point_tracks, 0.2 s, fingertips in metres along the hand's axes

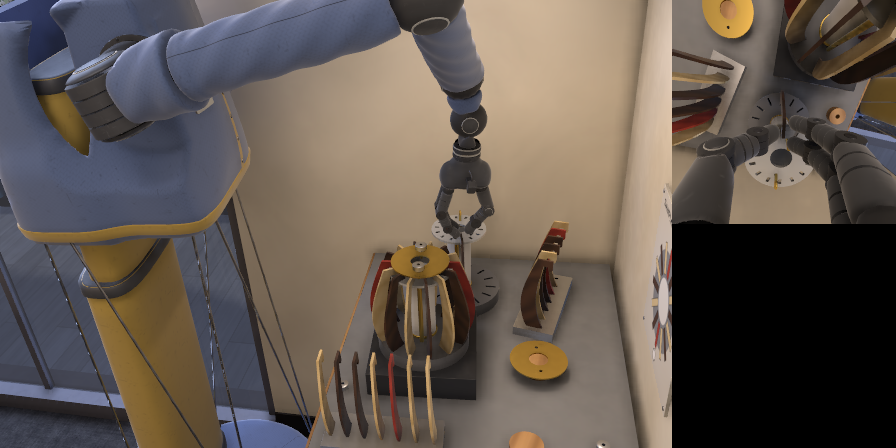R 289 6 1579, 4 86 51, -100 1 6, 10, tips 0 -17 176, 15 15 178, -15 15 177. Base. Camera 1071, -10 -86 -51
0: (464.0, 179.1, 1.518)
1: (467.7, 225.6, 1.578)
2: (454.7, 225.7, 1.580)
3 thumb: (0.000, -0.017, 0.176)
4 index: (0.015, 0.015, 0.178)
5 middle: (-0.015, 0.015, 0.177)
base: (0.000, 0.000, 0.000)

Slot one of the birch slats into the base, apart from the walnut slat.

0: (473.5, 166.1, 1.505)
1: (477.7, 213.9, 1.564)
2: (463.9, 212.9, 1.571)
3 thumb: (0.000, -0.018, 0.176)
4 index: (0.015, 0.016, 0.178)
5 middle: (-0.015, 0.016, 0.178)
